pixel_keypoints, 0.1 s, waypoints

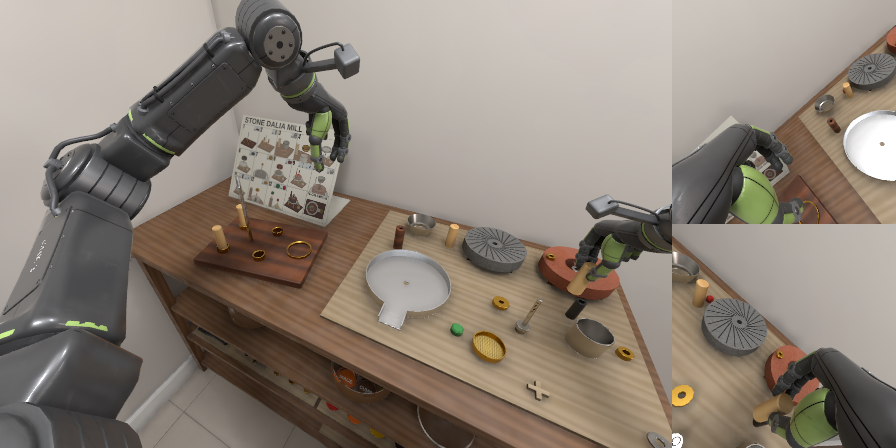R 479 85 519, 0 81 59, 37 -55 75, 16, tips 15 31 124, 24 61 125, 6 62 125, -10 42 56, -22 41 51. L -13 -120 512, -1 81 58, -54 49 -68, 40, tips 15 -19 124, 24 -74 125, 6 -74 125, -10 -40 66, -21 -39 59. Base. Head 28 36. Camera 526, 0 -81 -58

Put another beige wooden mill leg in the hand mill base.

R754486515722569524719558501t503527489i498485495m499488495r500501499l501499501 L491297499481412496501394503t500500500i500500500m500500500r500500500l500500500 B500500500
